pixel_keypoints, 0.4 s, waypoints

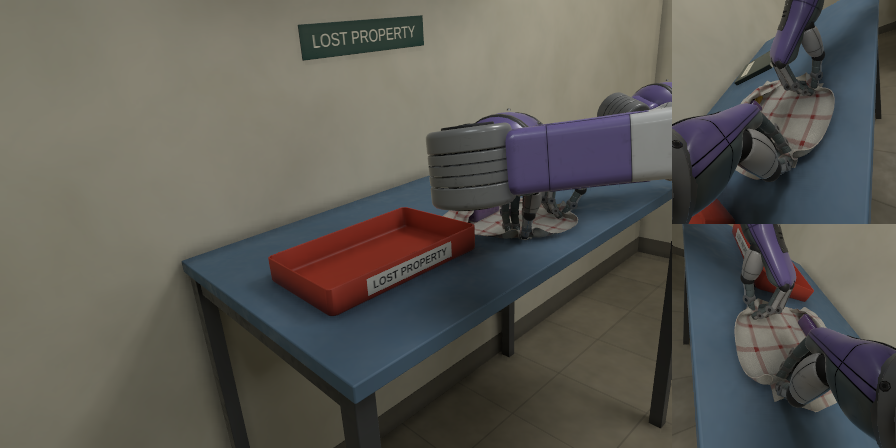R 485 -26 1011, 10 94 34, -98 5 17, 0, tips 16 43 121, 21 57 124, 4 57 124, -12 55 122. L 370 16 931, 12 93 35, -14 36 -92, 0, tips 15 -44 122, 21 -57 124, 4 -56 123, -13 -55 122. Base. Camera 381, -12 -94 -33

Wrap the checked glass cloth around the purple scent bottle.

R727396501729478500720478500t501508497i500494498m500498499r500501500 L686421500687513497684506502t501491497i499506498m500501499r500501500 B500500500
